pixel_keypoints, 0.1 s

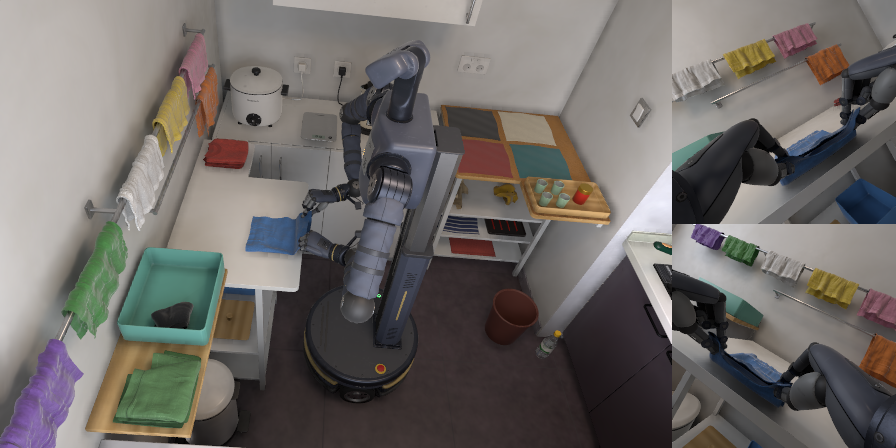R -118 -32 1829, -67 71 23, -64 -39 -67, 0, tips 15 40 125, 17 52 126, 6 45 63, -10 43 56, -22 42 51. L -121 68 1736, -65 16 74, 63 66 41, 0, tips 15 -39 125, 17 -52 126, 6 -45 63, -10 -43 56, -22 -41 51. Base. Camera 1370, 9 -68 -73

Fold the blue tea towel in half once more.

R484446492468483495463481496t503525490i504477489m500499501r500500500l501499500 L480514491465527496460520494t502475489i504523489m500500500r500500500l501501501 B500500500
